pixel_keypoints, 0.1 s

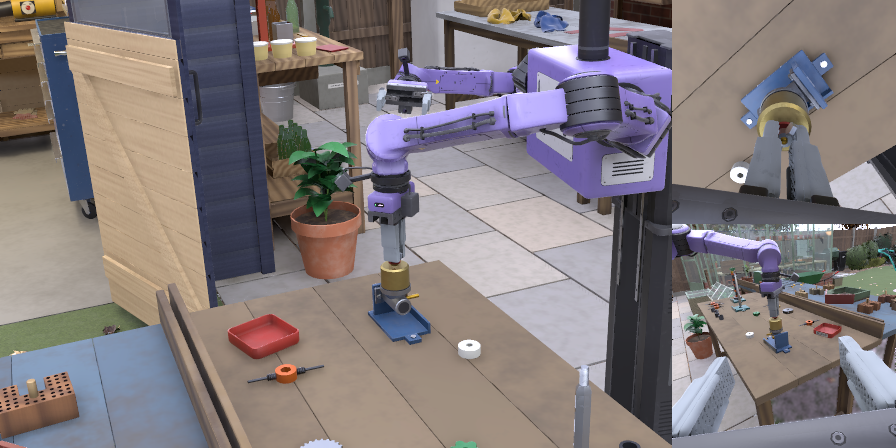R 153 -274 2022, -18 43 -88, -98 -11 15, 94. L 105 51 1565, 7 93 36, 49 -34 80, 12. Camera 1543, -6 -93 -36

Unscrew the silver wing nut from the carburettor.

R570300500 L554446500557537498557544502
